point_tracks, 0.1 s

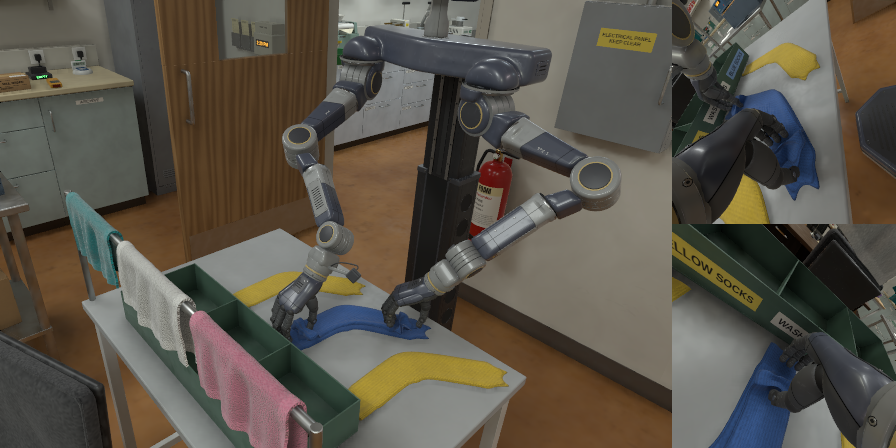R -87 252 1172, -4 88 46, -77 27 -57, 46, tips 15 16 125, 21 78 125, 4 77 125, -13 78 122, -28 79 109. L 173 236 1224, -4 89 46, 95 17 -25, 48, tips 15 -15 124, 21 -79 125, 4 -79 125, -12 -79 121, -28 -80 109. Base. Camera 794, 4 -89 -46
0: (297.9, 288.2, 1.116)
1: (309.2, 324.7, 1.191)
2: (286.1, 335.8, 1.152)
3: (0.015, 0.016, 0.125)
4: (0.021, 0.078, 0.125)
5: (0.004, 0.077, 0.125)
6: (-0.013, 0.078, 0.122)
7: (-0.028, 0.079, 0.109)
10: (410.3, 278.2, 1.169)
11: (419.0, 322.1, 1.215)
12: (391.5, 316.0, 1.232)
13: (0.015, -0.015, 0.124)
14: (0.021, -0.079, 0.125)
15: (0.004, -0.079, 0.125)
16: (-0.012, -0.079, 0.121)
17: (-0.028, -0.080, 0.109)
base: (0.000, 0.000, 0.000)

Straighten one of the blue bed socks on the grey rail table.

0: (296.7, 288.5, 1.114)
1: (308.2, 325.2, 1.189)
2: (285.0, 336.3, 1.151)
3: (0.015, 0.016, 0.124)
5: (0.004, 0.077, 0.126)
7: (-0.028, 0.080, 0.109)
10: (411.9, 278.4, 1.167)
11: (420.7, 322.3, 1.214)
12: (393.0, 316.2, 1.231)
15: (0.004, -0.078, 0.125)
17: (-0.028, -0.081, 0.109)
